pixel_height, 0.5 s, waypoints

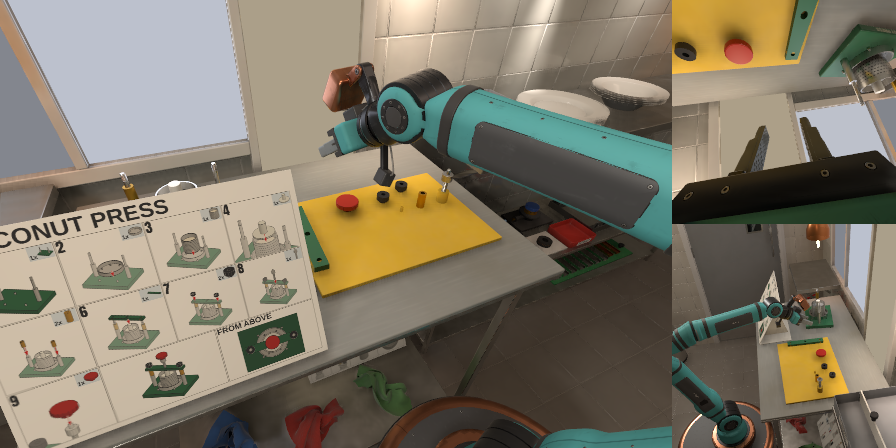R 5 317 615, -48 61 63, -80 -1 -61, 44. Base. Camera 533, 1 64 77, 100 -1 0

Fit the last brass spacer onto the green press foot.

R412178135505554501500 B500500500
